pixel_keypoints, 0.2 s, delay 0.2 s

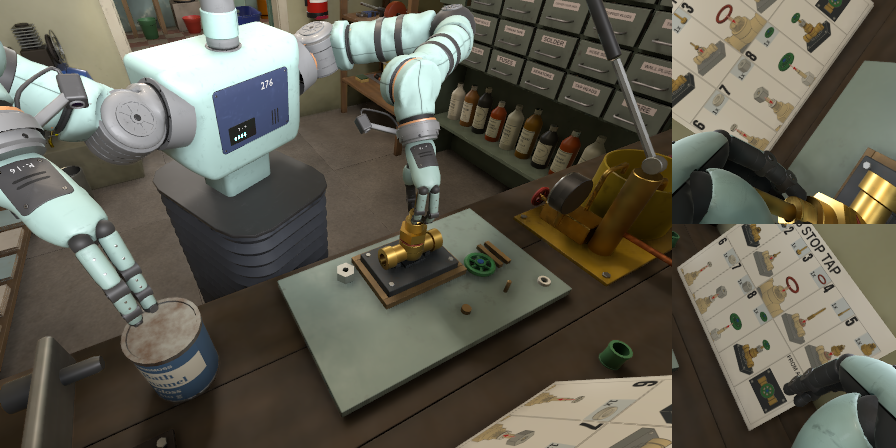R -196 47 315, 2 75 66, 77 41 -49, 81, tips 13 -10 103, 18 89 104, 3 90 105. L 133 -18 591, 3 75 66, -27 -63 72, 13, tips 14 -26 104, 21 -51 105, 5 -52 105. Base. Camera 533, -2 -75 -66

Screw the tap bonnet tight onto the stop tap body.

R201400501254540500308622500 L590386501581477490576487509t500483494i498510496m500509496 B500500500
